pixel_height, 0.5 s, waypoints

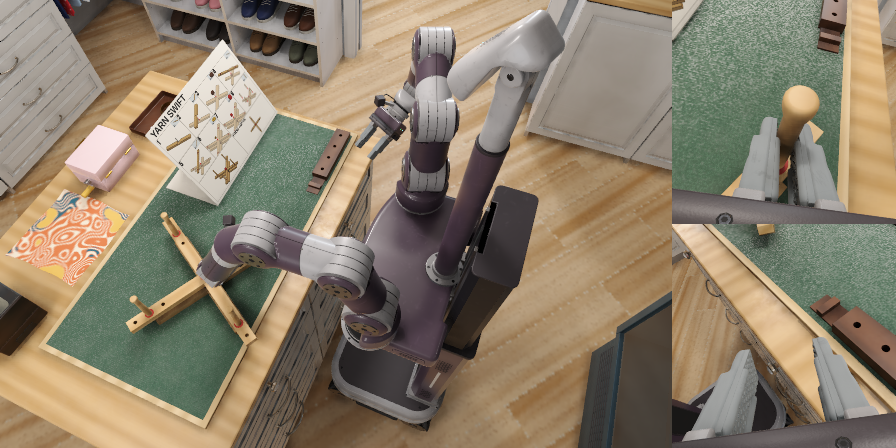R 52 1063 886, -64 58 -49, -61 1 80, 46. L -258 1097 630, 25 58 77, 95 0 -31, 13. Base. Camera 1214, -3 86 51, 100 3 0

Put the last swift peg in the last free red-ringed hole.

R365148151 L254233111500500500487 B500500500
